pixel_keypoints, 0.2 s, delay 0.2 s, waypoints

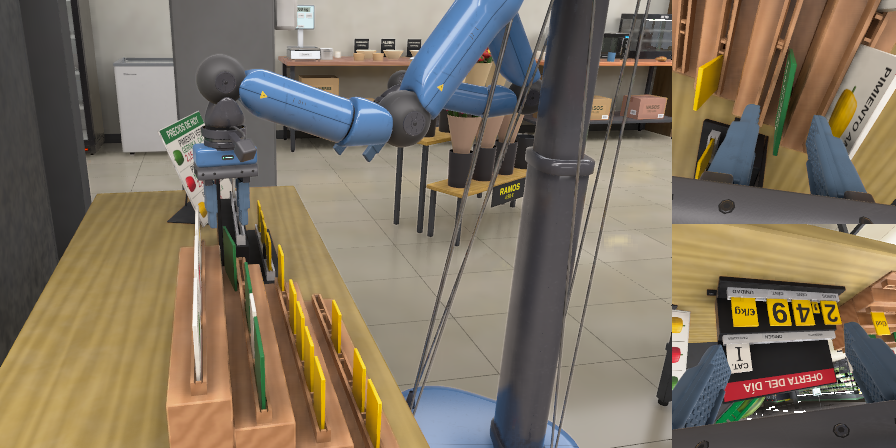R 43 -178 1453, -56 78 -27, 67 24 -70, 94. L -179 -11 984, -2 94 34, -94 10 -33, 40. Base. Camera 1383, 2 -94 -34

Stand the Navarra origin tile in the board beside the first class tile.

R543337500 L389401507379508510406503504 B500500500
